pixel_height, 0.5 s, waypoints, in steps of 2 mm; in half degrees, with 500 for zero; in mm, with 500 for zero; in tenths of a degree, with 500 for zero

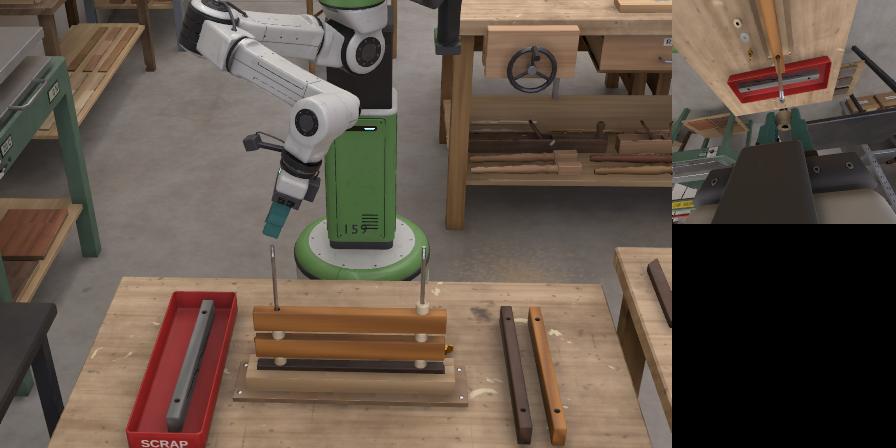R -130 858 1383, -39 92 2, -5 0 -100, 21. Base. Camera 1967, -1 53 85, 100 2 0

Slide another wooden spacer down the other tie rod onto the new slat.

R276275501500500500479 B500500500
